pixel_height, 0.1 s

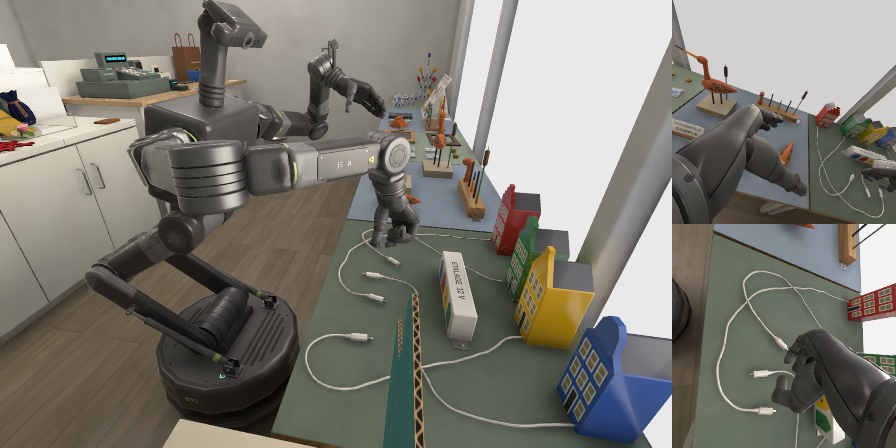R 105 390 599, -21 92 -34, 64 39 66, 11, tips 17 28 106, 18 64 107, 7 43 74, -10 41 66, -21 39 60. L 93 173 1050, 19 59 -79, -96 -5 -26, 96, tips 15 12 123, 21 -106 124, 4 -106 125, -13 -107 122, -28 -104 102. Base. Camera 456, 0 48 88, 100 -1 0

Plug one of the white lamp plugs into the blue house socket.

R386254055498474497501t500499500i500502500m500500500r500500500l500500500 L365108283
